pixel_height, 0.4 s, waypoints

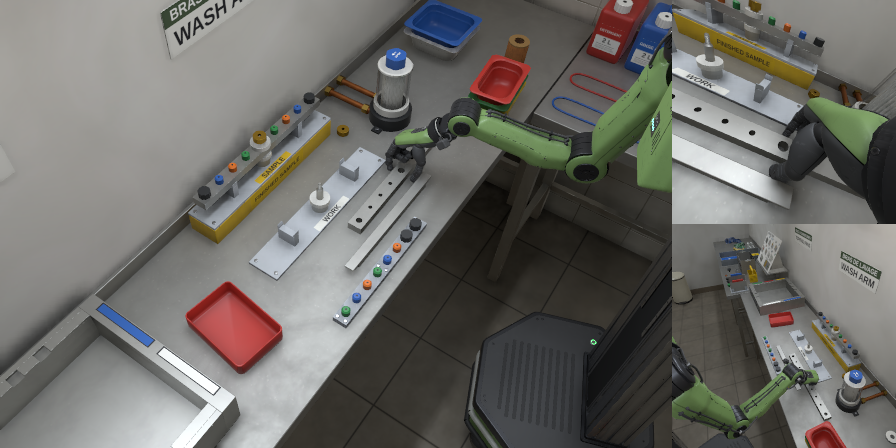R 178 1167 1086, -14 97 -21, -82 1 57, 32, tips 15 14 124, 15 79 126, 6 44 74, -10 40 66. Base. Camera 1183, 1 79 62, 100 -1 0

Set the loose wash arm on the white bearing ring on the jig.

R401170016500500500491t500506500i500492500m500500500r500500500 B500500500
